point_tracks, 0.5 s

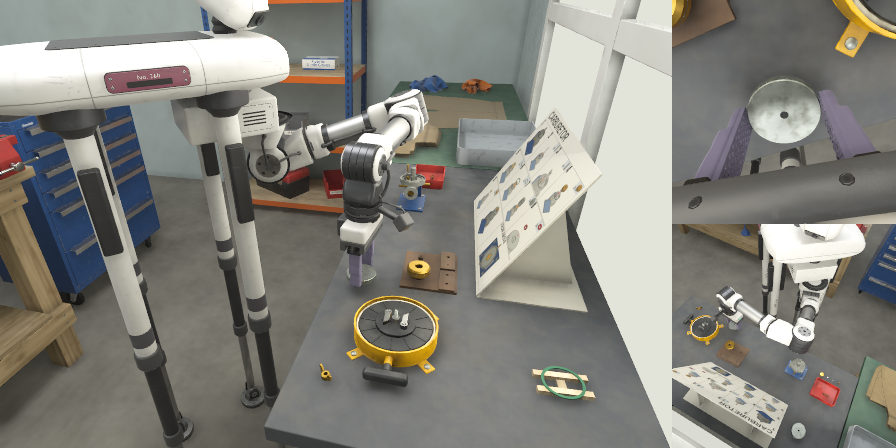R 51 90 844, 2 88 48, -38 45 -81, 58. Base. Camera 526, -3 -88 -48
0: (361.7, 214.8, 0.787)
1: (367.2, 258.9, 0.876)
2: (354.0, 280.1, 0.813)
base: (0.000, 0.000, 0.000)

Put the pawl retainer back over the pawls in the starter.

0: (380.7, 204.3, 0.690)
1: (384.1, 256.0, 0.776)
2: (372.0, 277.5, 0.719)
